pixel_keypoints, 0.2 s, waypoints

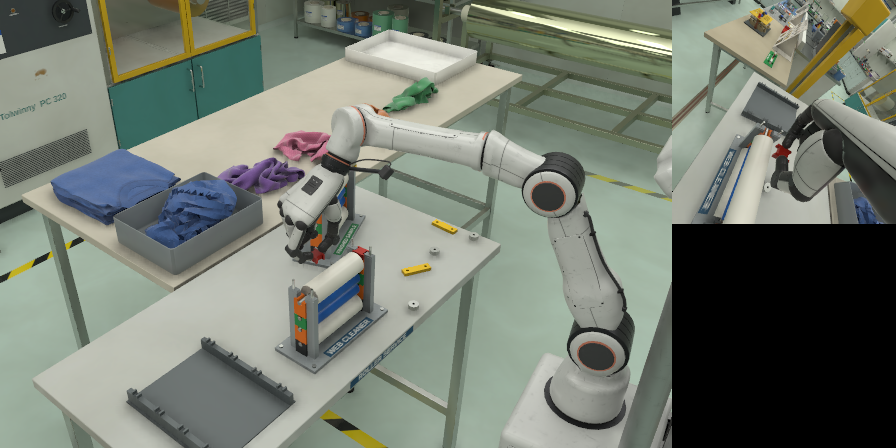R -47 70 1513, 1 83 56, -76 37 -53, 7, tips 25 46 154, 25 84 157, 9 63 90, -15 60 80, -31 60 72. Base. Camera 1103, 0 -84 -54

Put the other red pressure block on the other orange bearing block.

R465503476469570476463577477t500505498i501494498m500500500r500500500l501500500 B500500500
